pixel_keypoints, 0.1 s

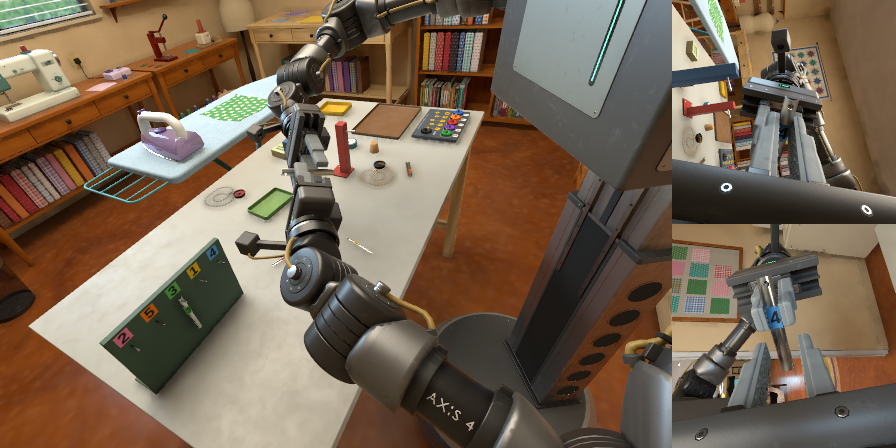R -30 -91 559, 31 72 -62, -25 69 68, 28. L -58 -79 537, -19 -72 66, 25 -69 -68, 11. Base. Camera 597, -11 -75 -65

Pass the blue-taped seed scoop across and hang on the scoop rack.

R464357504484399505478431505 L474512497464422504462436491 B500500500
